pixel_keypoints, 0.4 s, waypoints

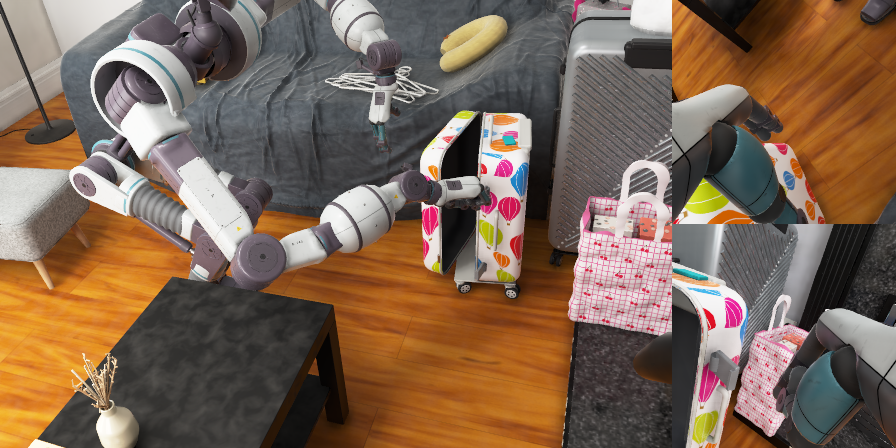R 390 -46 1798, 49 49 72, 87 -38 -33, 0, tips 30 54 100, 26 60 154, 9 54 93. L 175 -303 2081, 39 48 78, 32 -87 37, 119, tips 21 14 152, 30 -130 154, 6 -130 154. Camera 1521, -11 -81 -58

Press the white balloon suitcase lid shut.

R623440501635476501641472501t500500501i500499500m500500500 L543341514553361518557403499
